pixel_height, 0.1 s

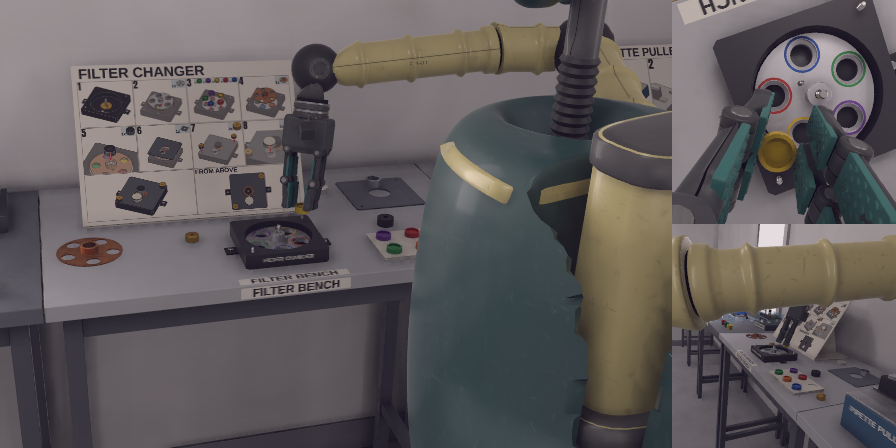R -37 633 1510, -8 96 -28, -95 1 32, 27. Base. Camera 717, 2 41 91, 100 -4 0

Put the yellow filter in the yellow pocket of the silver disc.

R285207067500500501495
